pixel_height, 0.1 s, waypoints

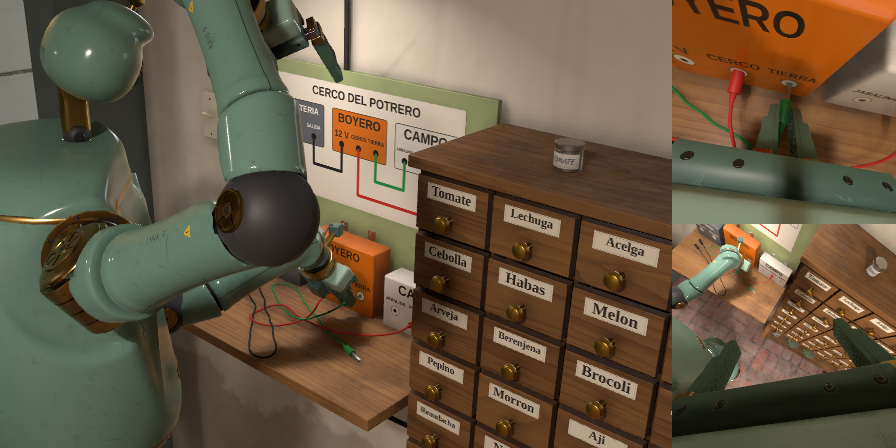R -55 233 1017, 38 73 56, 91 -41 -8, 110. L 26 794 1553, 41 79 45, 72 1 -69, 12. Base. Camera 849, 0 37 93, 100 -1 0

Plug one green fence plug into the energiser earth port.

R289088616500500500500 L352295055500501500488 B500500500
